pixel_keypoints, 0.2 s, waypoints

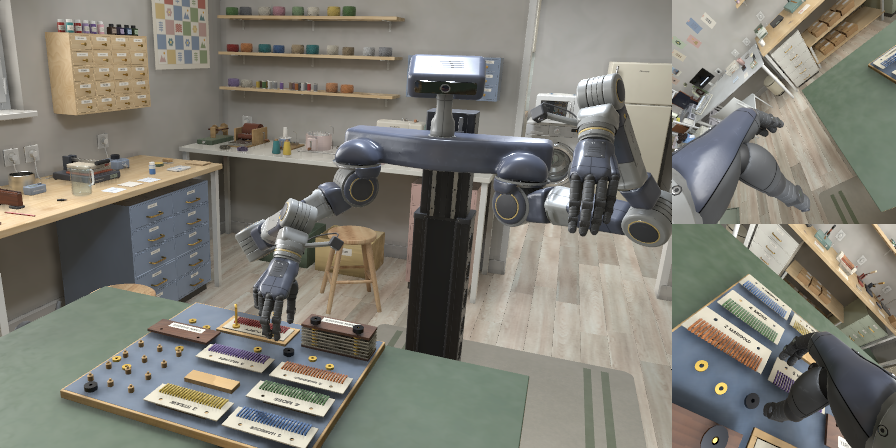R -114 214 1216, -2 96 29, -36 26 -89, 64, tips 15 7 125, 24 86 126, 6 85 125, -10 40 65, -21 39 59. L 423 -11 1017, -3 96 29, 36 -26 90, 96, tips 15 12 123, 21 -106 124, 4 -106 125, -13 -107 122, -28 -104 102. Base. Camera 1482, 3 -96 -29

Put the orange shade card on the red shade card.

R461585470470653474451681467t500497499i499501500m500502500r500500500l500500500 L748389500737478500738502500 B500500500
